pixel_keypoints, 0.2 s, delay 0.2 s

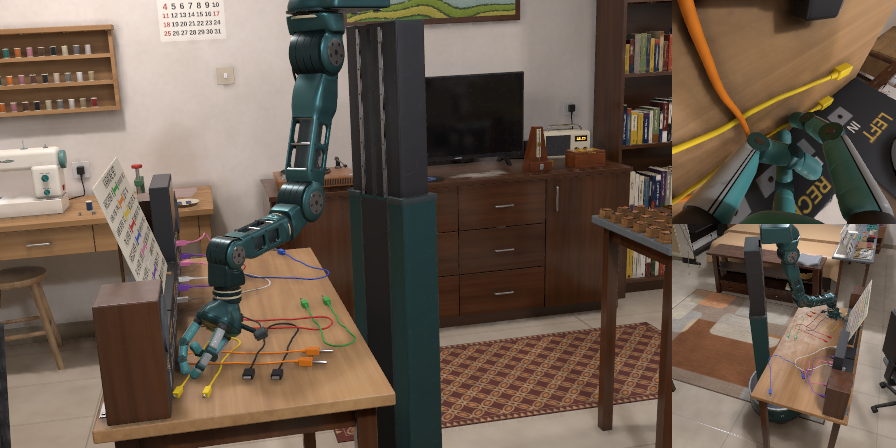R -282 291 1518, -39 83 -39, -46 -55 -70, 24, tips 0 30 106, 14 8 156, -13 7 154. Base. Camera 628, -5 -97 -23

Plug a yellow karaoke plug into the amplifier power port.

R385640501363723497355715506i490495498m502499500 B500500500
